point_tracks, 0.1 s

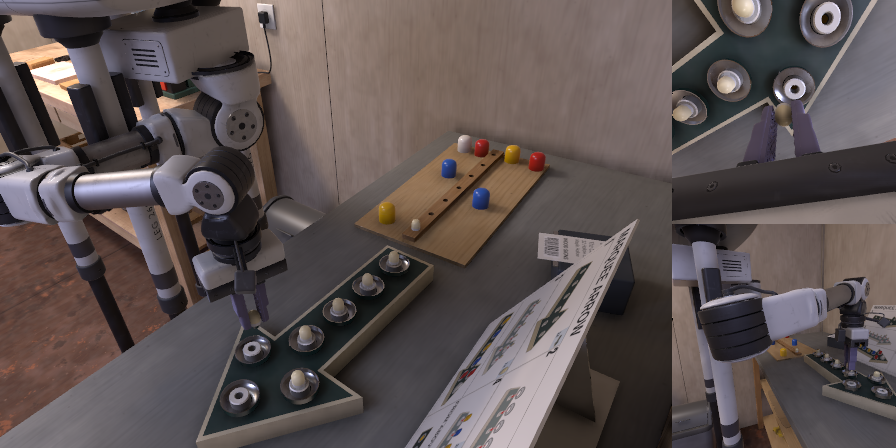R -119 132 692, 8 82 57, -86 34 -38, 17. Base. Camera 597, -7 -82 -56
0: (236.6, 248.9, 0.625)
1: (264.2, 309.4, 0.699)
2: (240.7, 320.0, 0.685)
base: (0.000, 0.000, 0.000)

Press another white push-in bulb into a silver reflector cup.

0: (228.3, 256.1, 0.619)
1: (251.5, 319.0, 0.690)
2: (238.5, 324.8, 0.682)
